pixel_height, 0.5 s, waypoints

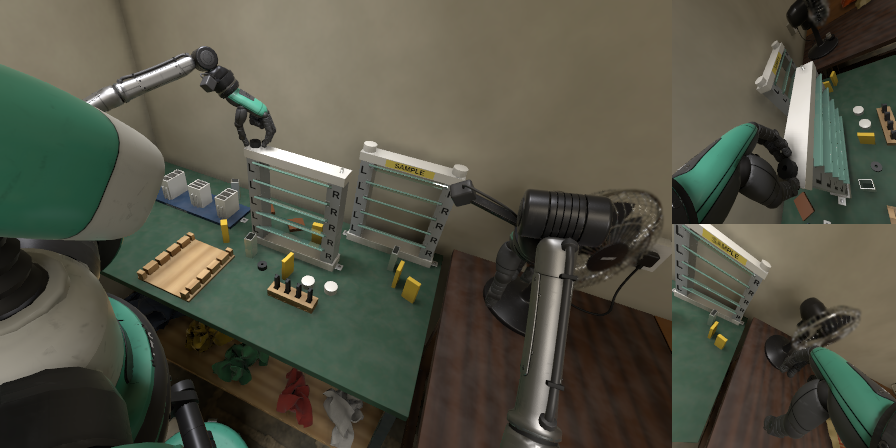R 300 360 338, 2 100 -1, 64 -1 77, 66, tips 15 6 125, 23 87 126, 6 87 126, -10 40 66, -21 39 60. L -183 381 821, 1 100 0, -99 1 -16, 31, tips 17 -24 124, 24 -70 125, 6 -70 125, -10 -42 57, -22 -42 51. Base. Camera 721, 6 62 78, 99 -10 0

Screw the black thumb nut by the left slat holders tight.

R500283361500500499501t500500500i500500500m500500500r500500499l500500500 L255141340498385500502t498501500i499498500m500499500r500502506l500502506 B500500500
